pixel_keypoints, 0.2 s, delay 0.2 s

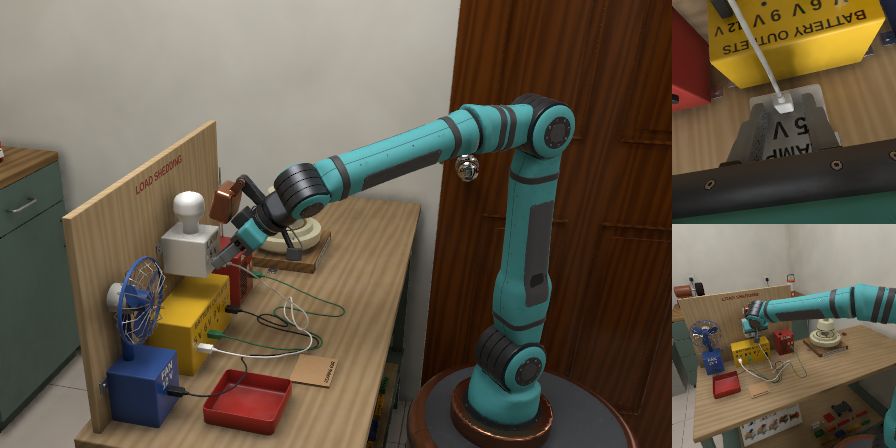R -223 66 1300, -72 57 41, -20 39 -90, 36. Camera 792, 3 -91 -40

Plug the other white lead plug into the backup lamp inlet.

R430494497395537497385556497
